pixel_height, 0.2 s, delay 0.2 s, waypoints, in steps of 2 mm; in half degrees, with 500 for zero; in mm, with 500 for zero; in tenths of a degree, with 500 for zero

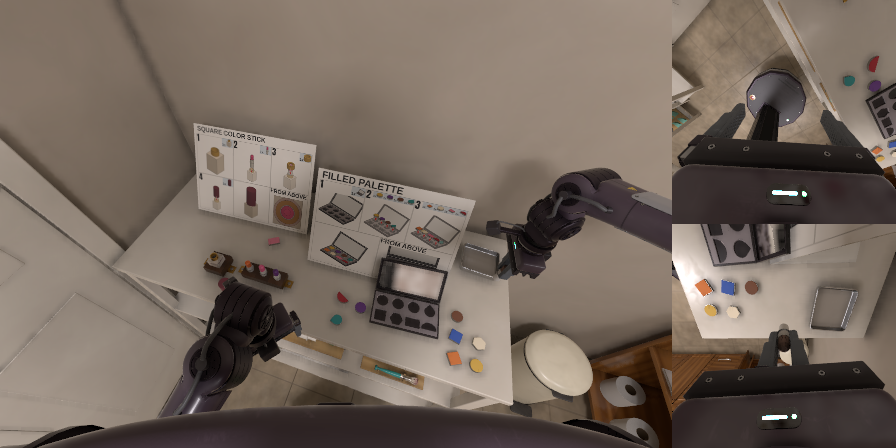R 417 634 337, 0 100 0, 23 0 97, 16. L -135 619 155, 0 100 0, 84 0 54, 110. Base. Camera 1633, 0 80 61, 100 0 0

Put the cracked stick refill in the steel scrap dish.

R500253486500499500495 L270345507500500500500 B500499500
